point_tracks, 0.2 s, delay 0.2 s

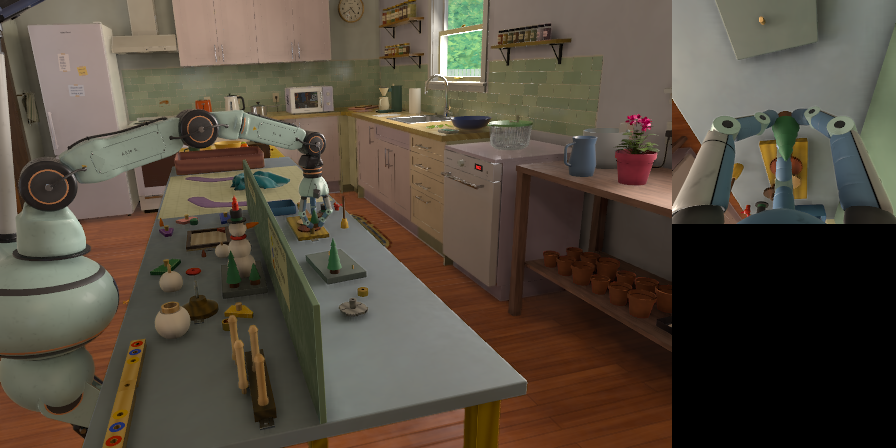R -65 -4 1588, 5 96 29, -93 -6 36, 19, tips 0 -16 145, 16 9 146, -16 9 145. Base. Camera 554, -5 -95 -30
0: (312.3, 184.6, 1.553)
1: (320.3, 222.0, 1.581)
2: (309.0, 221.3, 1.595)
3: (0.000, -0.016, 0.145)
4: (0.016, 0.009, 0.146)
5: (-0.016, 0.009, 0.145)
base: (0.000, 0.000, 0.000)

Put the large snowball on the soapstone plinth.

0: (312.3, 184.5, 1.553)
1: (318.0, 221.7, 1.584)
2: (311.1, 221.3, 1.592)
3: (0.000, -0.001, 0.138)
4: (-0.004, -0.003, 0.134)
5: (0.003, -0.002, 0.134)
base: (0.000, -0.006, 0.010)
